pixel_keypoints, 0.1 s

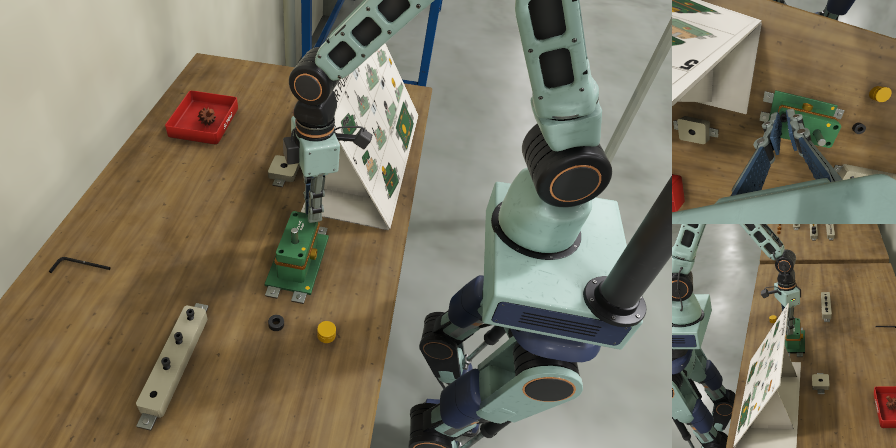R -43 -29 1021, -5 69 72, 28 70 -65, 12. Base. Camera 822, 3 -69 -72

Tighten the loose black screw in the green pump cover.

R478403500474464505481489496 B500500500
